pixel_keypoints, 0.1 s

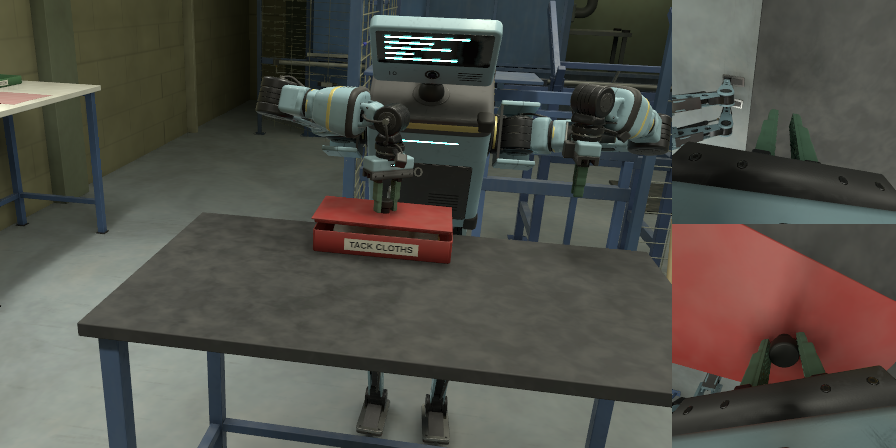R 118 -42 1536, -5 94 33, -90 11 -43, 33. L 562 -78 1499, -3 94 34, -17 33 -93, 17. Base. Camera 578, 4 -94 -34

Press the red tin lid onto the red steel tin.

R552399501555471498541473503 L747373500 B500500500
